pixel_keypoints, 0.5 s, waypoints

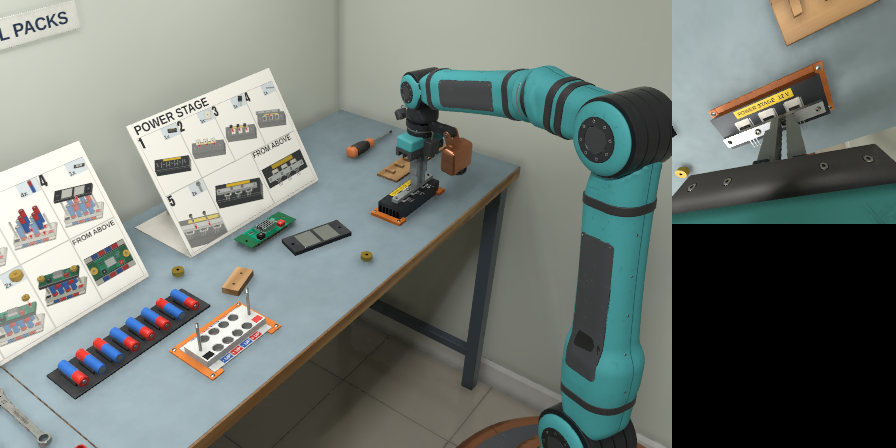R 193 -107 1598, 1 84 55, 75 -37 55, 8. Camera 850, -1 -84 -55

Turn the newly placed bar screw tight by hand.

R583361500575434498585427501
